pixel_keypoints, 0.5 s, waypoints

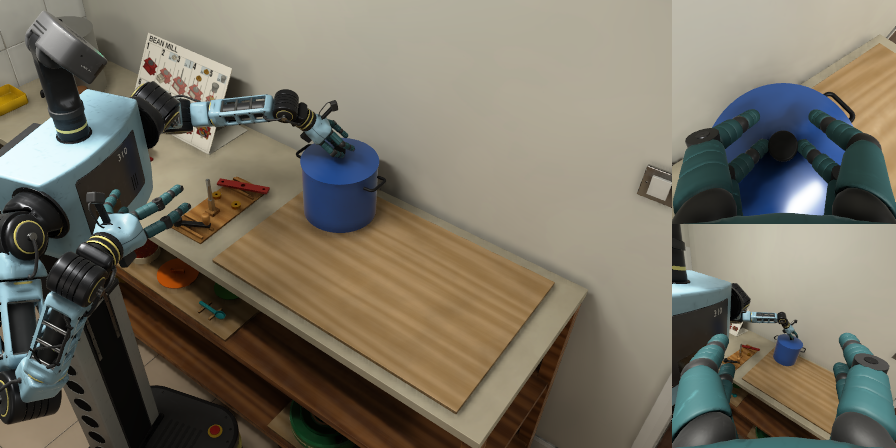R -333 -39 1206, 28 -56 78, 93 -4 -36, 112, tips 19 -66 131, 19 66 131, -19 66 131, -19 -66 131. L 20 -223 1925, 69 40 60, 26 64 -72, 50, tips 19 33 131, 19 -33 131, -19 -24 130, -19 22 130. Base. Camera 1363, 0 -75 -66

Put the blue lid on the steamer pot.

R277524500283469500344463500 L472329476509380465497342489t500529501i500467500m500458500r500544500 B500500500
